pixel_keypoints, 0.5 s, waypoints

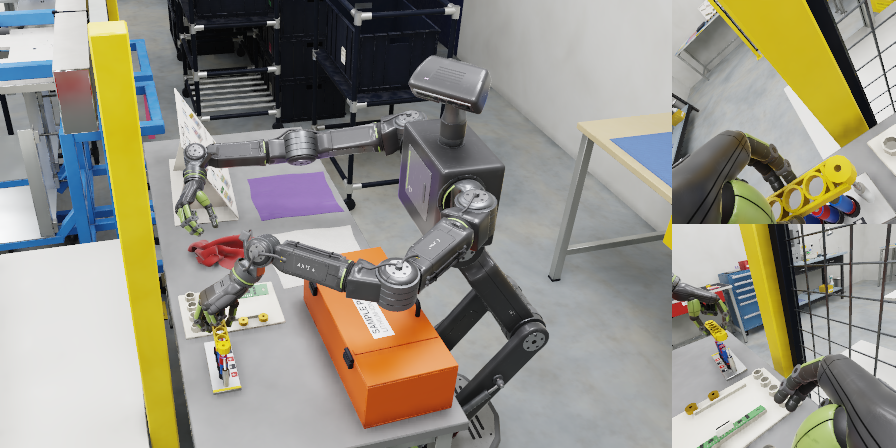R -346 8 1988, 52 85 -6, -61 32 -73, 40, tips 15 19 125, 24 74 125, 7 74 125, -10 40 66, -22 39 59. L -267 225 1685, -4 83 55, 95 -14 27, 28, tips 15 -24 124, 24 -67 125, 7 -67 125, -10 -43 56, -22 -42 51. Base. Camera 1257, 3 -83 -55

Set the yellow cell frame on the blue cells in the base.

R348446500379497501361509499t500500500m500500500r500500500l500500499 L380596507389655505376659507t501489498i499505499m500505498r500500500l500500500 B500500500
